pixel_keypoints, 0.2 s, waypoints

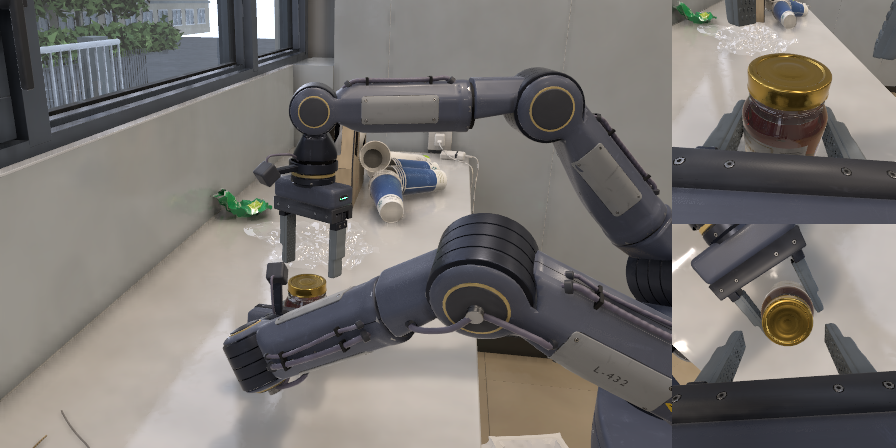R -36 55 962, -3 96 29, -77 -21 60, 80. L -41 134 998, 23 -11 97, 97 9 -22, 69. Camera 1331, 1 -95 -32

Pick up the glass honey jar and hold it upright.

R474449500500577504450552505 L451658503501633502453622502
